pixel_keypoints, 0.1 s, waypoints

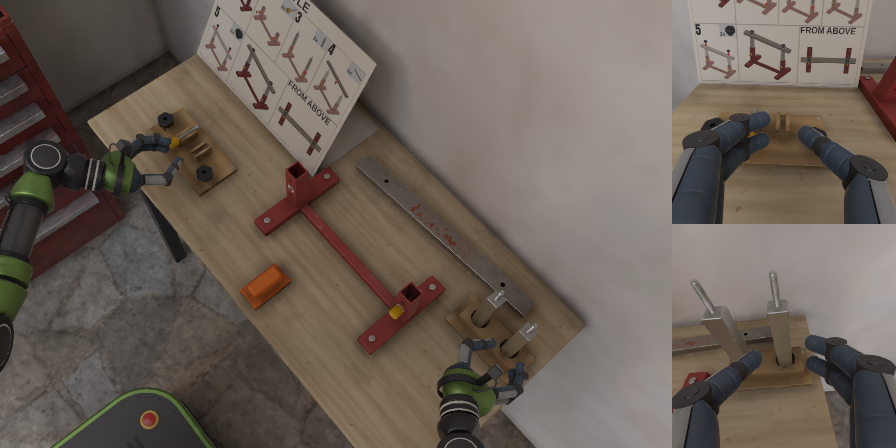R 282 229 1144, 66 -31 69, 64 71 -29, 42, tips 0 -30 146, 12 29 147, -12 29 147. L -333 -140 1347, 66 -38 64, 64 73 -23, 27, tips 0 22 145, 12 -22 147, -12 -21 146. Base. Camera 1270, 4 -41 -91

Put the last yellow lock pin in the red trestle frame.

R627750500652681499676719501t500500499i500501500m500500500 L266400511325385511310358512t500500500i500499500 B500500500
